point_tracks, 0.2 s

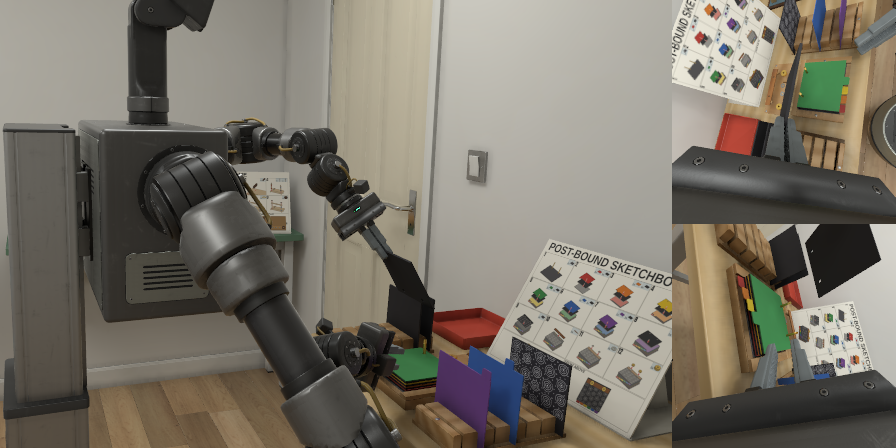R 107 245 1270, 54 17 82, 34 -94 -3, 20. L 104 60 1482, 59 80 -14, -80 54 -25, 3. Base. Camera 544, 3 -98 -17
0: (359.7, 355.9, 1.171)
1: (389.6, 366.8, 1.271)
2: (397.0, 346.5, 1.270)
10: (350.8, 206.6, 1.499)
11: (379.7, 254.2, 1.479)
12: (388.1, 248.3, 1.485)
base: (0.000, 0.000, 0.000)

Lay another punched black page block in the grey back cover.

0: (370.6, 336.9, 1.152)
1: (395.1, 356.7, 1.250)
2: (405.2, 337.0, 1.251)
10: (344.9, 217.4, 1.466)
11: (380.6, 261.9, 1.450)
12: (387.5, 255.6, 1.454)
